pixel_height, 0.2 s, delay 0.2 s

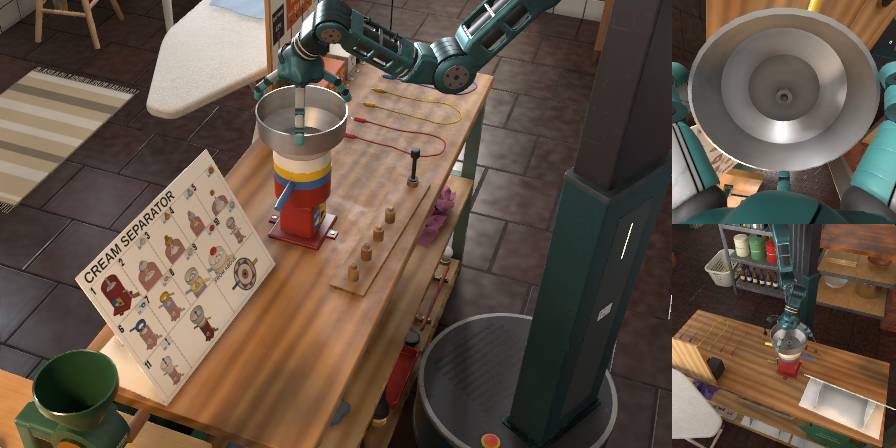R -57 981 1493, 0 100 0, 86 0 -51, 148, tips 0 -106 137, 92 53 139, -92 53 139. Base. Camera 1290, 1 65 76, 100 -1 0

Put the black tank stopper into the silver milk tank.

R311095346500501500500t500500500i501501499m499501499 B500500500
